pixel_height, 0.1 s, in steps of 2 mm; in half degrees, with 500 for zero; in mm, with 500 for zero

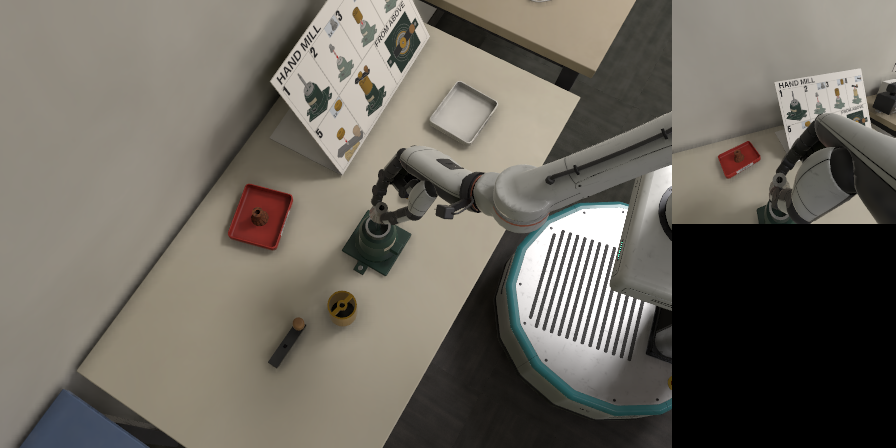R 50 1113 455, -55 82 -19, -34 -1 94, 7, tips 20 45 176, 23 81 178, 9 64 89, -14 61 79, -31 59 72. Camera 2119, -3 94 35, 100 3 0

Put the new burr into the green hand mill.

R382205502500500500493t503514496i502487496m500500500r500500500l501500501
